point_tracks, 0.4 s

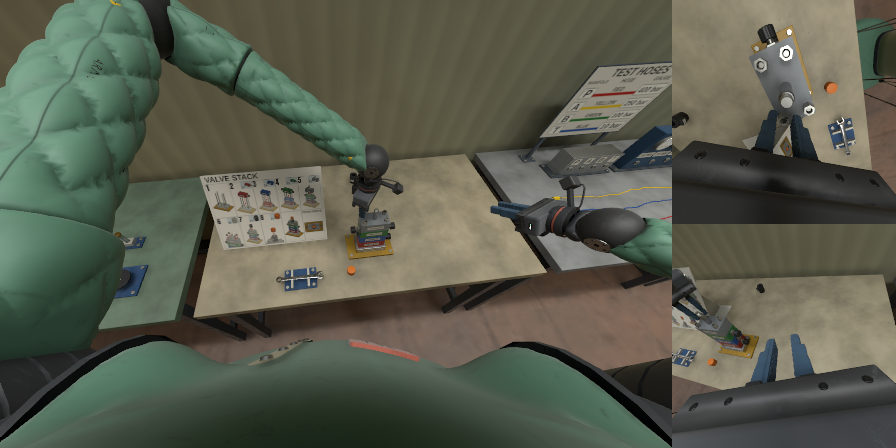R 453 -44 620, -38 -27 88, 88 -39 26, 20. L 94 -42 752, 0 57 82, -48 73 -50, 20. Base. Head 1 55. Camera 807, 0 -57 -82
0: (552.3, 217.9, 0.514)
1: (493.6, 209.6, 0.615)
2: (503.7, 204.3, 0.625)
10: (367.2, 185.1, 0.653)
11: (360.6, 214.6, 0.742)
12: (365.6, 206.2, 0.762)
base: (0.000, 0.000, 0.000)
head: (0.016, 0.962)

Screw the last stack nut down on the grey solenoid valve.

0: (552.3, 218.0, 0.514)
1: (493.6, 209.6, 0.615)
2: (503.6, 204.3, 0.625)
10: (366.9, 185.0, 0.654)
11: (365.6, 214.7, 0.742)
12: (360.2, 206.0, 0.763)
